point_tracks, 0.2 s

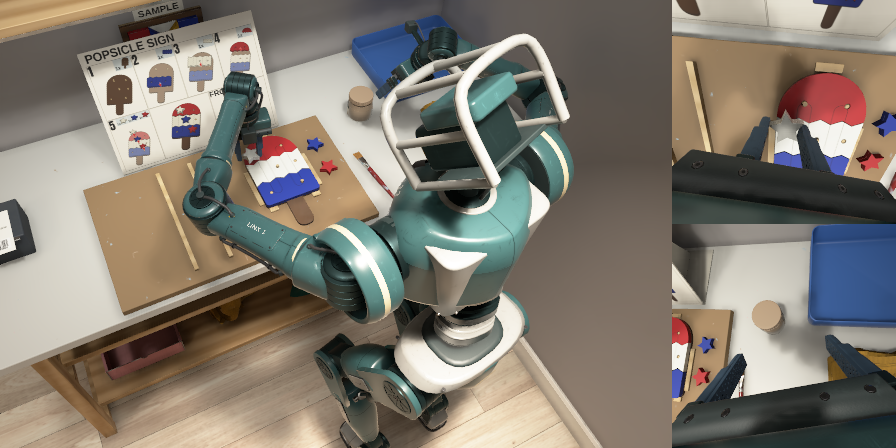R 155 -353 1468, -37 18 91, 75 -52 40, 110. L -212 -173 1428, -4 58 81, 95 -23 21, 39. Base. Camera 1158, 4 -57 -82
0: (421.0, 61.4, 1.358)
1: (378.3, 93.4, 1.442)
2: (415.0, 71.2, 1.494)
10: (243.8, 116.4, 1.330)
11: (259.9, 149.7, 1.434)
12: (236.1, 154.6, 1.422)
base: (0.000, 0.000, 0.000)

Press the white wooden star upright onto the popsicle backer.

0: (421.1, 61.4, 1.358)
1: (378.4, 93.3, 1.442)
2: (415.1, 71.2, 1.494)
10: (248.5, 109.2, 1.354)
11: (262.0, 143.8, 1.455)
12: (241.9, 145.6, 1.449)
